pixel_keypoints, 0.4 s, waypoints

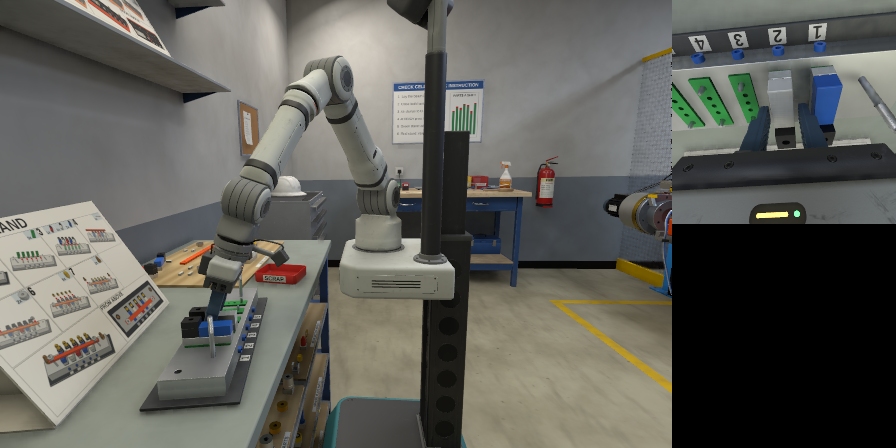R -225 169 649, -31 94 14, 9 17 -98, 31. Base. Camera 347, -2 -98 -18

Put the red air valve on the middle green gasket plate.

R395540498381624494374639503 B500500500
